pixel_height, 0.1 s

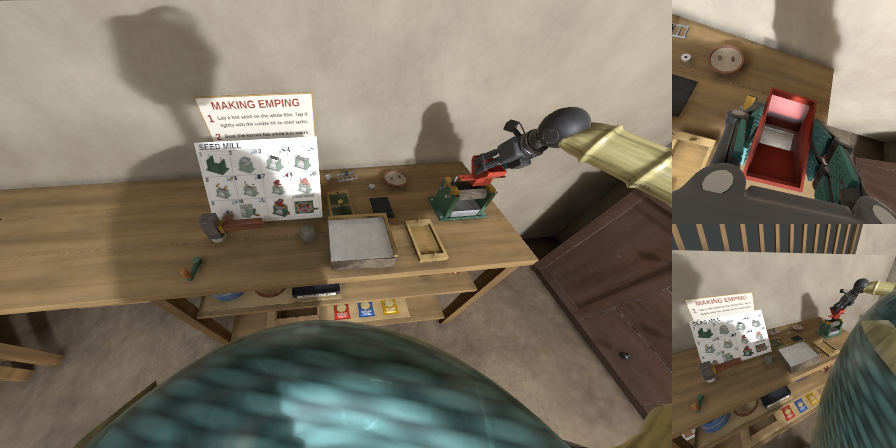R 508 445 628, -5 83 56, 99 0 10, 60. Camera 675, 0 77 64, 100 0 0

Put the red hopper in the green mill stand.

R484161228500500500490
